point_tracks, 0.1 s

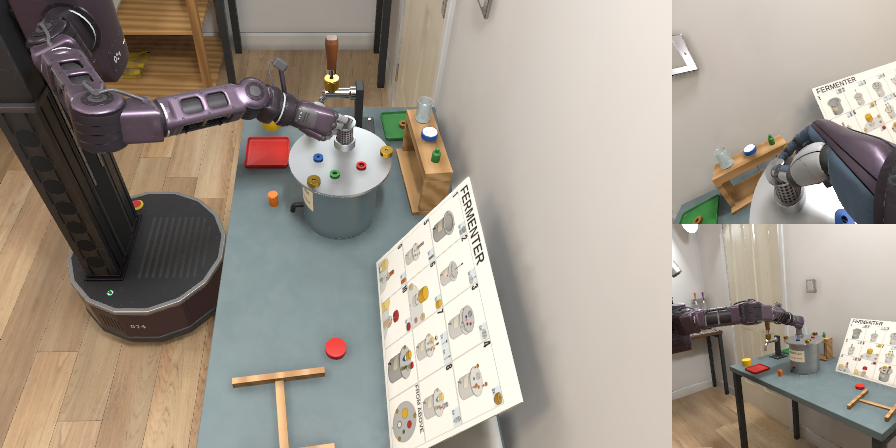R 11 -218 1138, 53 -10 84, 78 45 -44, 0, tips 14 35 105, 13 57 105, 6 37 53, -8 36 47, -19 35 43. Base. Camera 1722, 1 -65 -76
0: (306.7, 112.6, 1.037)
1: (336.6, 115.0, 1.143)
2: (344.2, 118.6, 1.134)
3: (0.014, 0.035, 0.105)
4: (0.013, 0.057, 0.105)
5: (0.006, 0.037, 0.053)
6: (-0.008, 0.036, 0.047)
7: (-0.019, 0.035, 0.043)
base: (0.000, 0.000, 0.000)

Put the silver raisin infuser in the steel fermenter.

0: (306.7, 120.1, 1.051)
1: (336.3, 121.7, 1.156)
2: (343.8, 125.3, 1.147)
3: (0.015, 0.043, 0.102)
4: (0.014, 0.048, 0.103)
6: (-0.009, 0.037, 0.047)
7: (-0.018, 0.035, 0.044)
